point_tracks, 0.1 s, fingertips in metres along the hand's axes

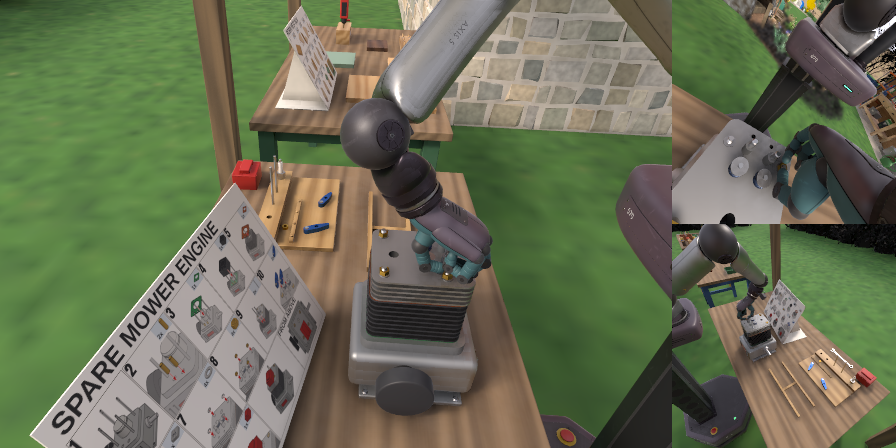R 153 73 607, -2 81 59, 99 11 -12, 2, tips 18 34 106, 19 58 109, 7 44 65, -9 41 58, -21 40 52. Base. Camera 628, 3 -81 -59
0: (463.9, 203.1, 0.536)
1: (438.9, 275.3, 0.608)
2: (454.9, 277.3, 0.605)
3 thumb: (0.018, 0.034, 0.106)
4 index: (0.019, 0.058, 0.109)
5 middle: (0.007, 0.044, 0.065)
6 ring: (-0.009, 0.041, 0.058)
7 little: (-0.021, 0.040, 0.052)
base: (0.000, 0.000, 0.000)

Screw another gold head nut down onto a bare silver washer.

0: (463.6, 202.5, 0.537)
1: (438.8, 277.5, 0.604)
2: (454.4, 273.7, 0.611)
3 thumb: (0.018, 0.032, 0.106)
4 index: (0.019, 0.060, 0.109)
5 middle: (0.007, 0.044, 0.067)
6 ring: (-0.009, 0.040, 0.059)
7 little: (-0.021, 0.039, 0.053)
